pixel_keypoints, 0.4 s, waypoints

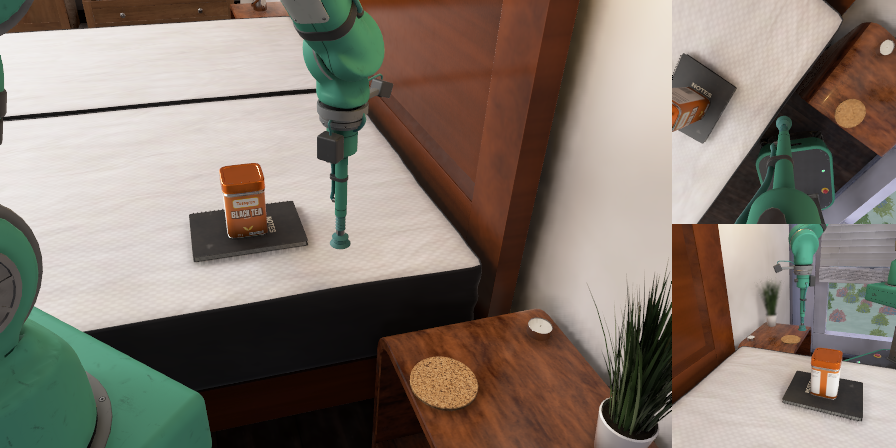R 7 30 912, -1 83 55, 86 29 -42, 40. Camera 674, 0 -83 -55

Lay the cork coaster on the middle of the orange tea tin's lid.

R579518420554608427592628424
